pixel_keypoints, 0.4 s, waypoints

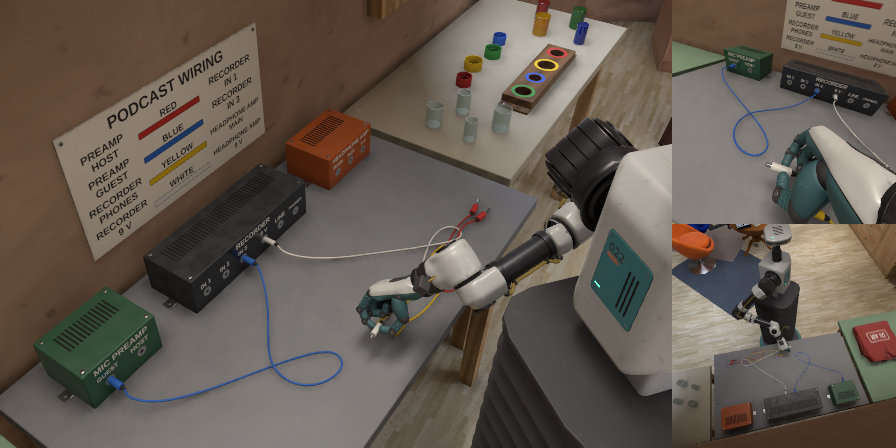R 79 212 1312, -23 91 34, -84 -37 40, 1, tips 18 34 106, 19 56 108, 7 45 63, -10 43 56, -22 42 51. Base. Camera 1106, 0 -74 -67

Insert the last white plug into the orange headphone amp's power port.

R554579500541662501534657499t500504498i500495498m500499501r500500500l500500500 B482478501
